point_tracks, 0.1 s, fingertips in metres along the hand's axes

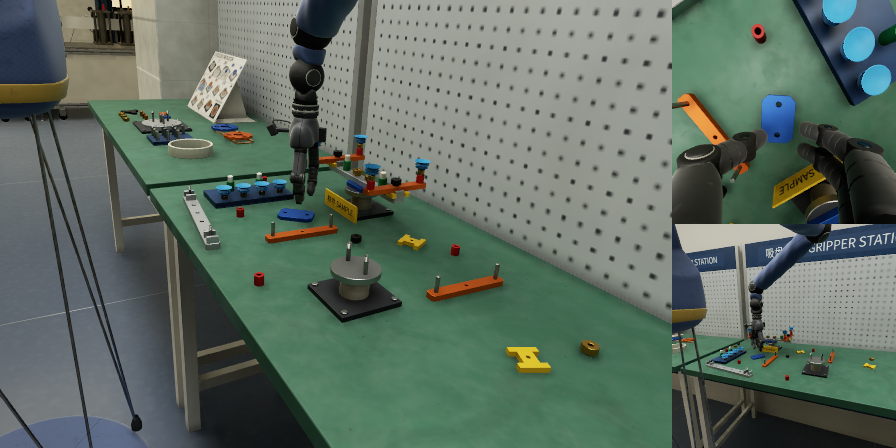R -80 -80 1184, -6 92 39, 13 -38 92, 39, tips 0 -33 176, 15 29 177, -15 29 177. Base. Camera 446, 6 -92 -38
0: (303.3, 139.7, 1.137)
1: (298.9, 193.3, 1.156)
2: (303.7, 185.5, 1.211)
3 thumb: (0.000, -0.033, 0.176)
4 index: (0.015, 0.029, 0.177)
5 middle: (-0.015, 0.029, 0.177)
base: (0.000, 0.000, 0.000)

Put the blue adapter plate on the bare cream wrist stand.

0: (302.9, 143.0, 1.141)
1: (298.5, 196.6, 1.159)
2: (303.6, 188.6, 1.215)
3 thumb: (0.000, -0.033, 0.177)
4 index: (0.015, 0.031, 0.178)
5 middle: (-0.015, 0.031, 0.178)
